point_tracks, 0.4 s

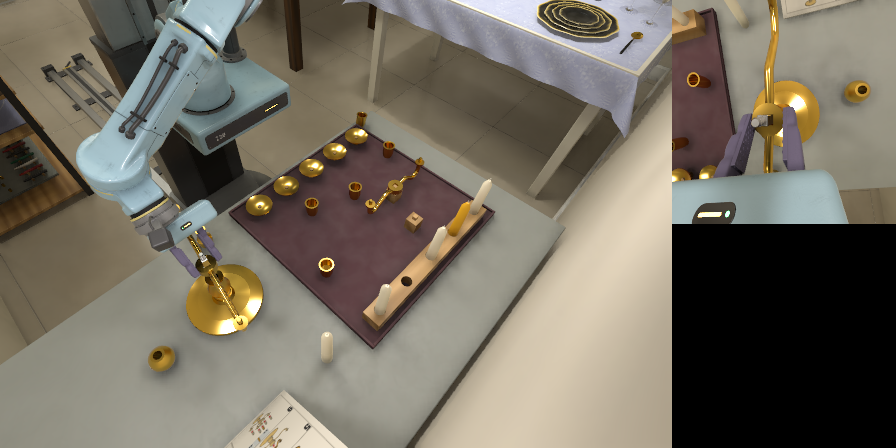R -232 73 599, 46 81 37, -69 58 -43, 32. Camera 684, 2 -58 -82
0: (147.8, 206.9, 0.555)
1: (208.0, 257.1, 0.610)
2: (180.8, 277.2, 0.588)

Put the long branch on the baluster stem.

0: (156.1, 220.3, 0.584)
1: (205.1, 273.0, 0.633)
2: (195.3, 280.5, 0.624)
